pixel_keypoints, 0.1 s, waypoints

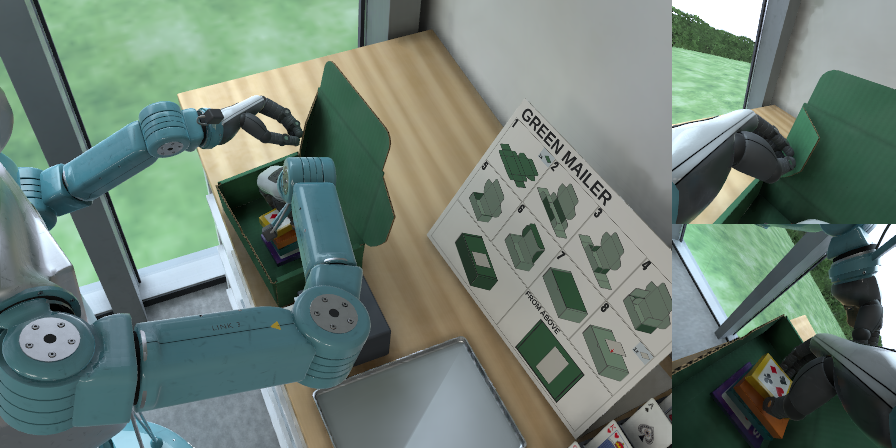R -84 -18 1313, 15 52 84, -60 -63 50, 40, tips 16 18 124, 20 73 125, 5 73 126. L -71 -144 1300, 85 46 28, -22 77 -60, 0, tips 16 -43 122, 21 -57 124, 4 -58 124. Base. Camera 1908, -1 -62 -79

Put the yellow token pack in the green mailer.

R435423500457496503442471497t501515498i501491498m500495499 L385320500443387494448372496t500502500i500498500m500500500 B500499500
